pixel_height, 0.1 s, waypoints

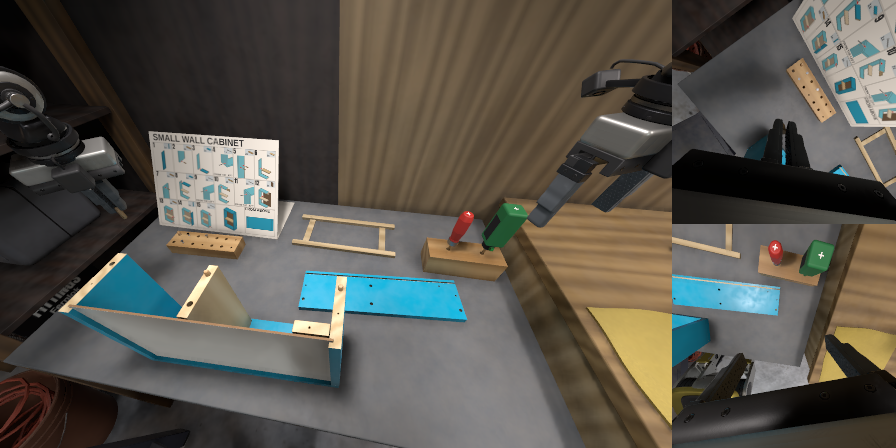R 330 201 237, 0 100 0, 97 0 26, 109. L -433 278 341, -10 98 16, 82 -2 57, 6. Base. Head 0 44. Camera 541, 0 70 72, 100 0 0

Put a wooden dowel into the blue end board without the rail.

R574208341500501500500 L091208296499472499494 B500500499 E500498
